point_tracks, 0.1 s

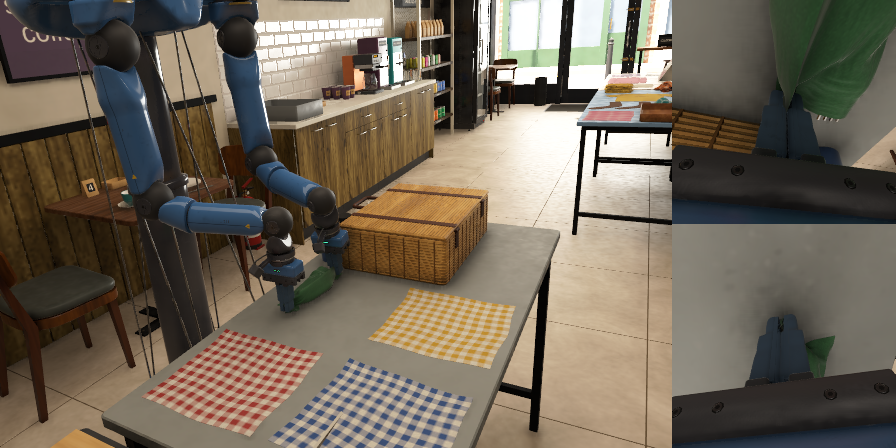R -123 205 1299, 7 94 34, -89 -10 45, 3. L 1 128 1475, 17 85 50, -89 -8 45, 6. Base. Camera 1451, -7 -94 -34
0: (281.0, 260.9, 1.258)
1: (290.0, 305.0, 1.294)
2: (282.2, 303.5, 1.304)
10: (327.8, 232.5, 1.415)
11: (331.4, 267.0, 1.481)
12: (339.4, 268.1, 1.469)
base: (0.000, 0.000, 0.000)

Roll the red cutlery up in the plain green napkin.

0: (281.1, 261.1, 1.258)
1: (289.4, 305.1, 1.294)
2: (282.7, 303.7, 1.303)
10: (327.8, 232.5, 1.415)
11: (332.3, 267.2, 1.479)
12: (338.5, 268.0, 1.470)
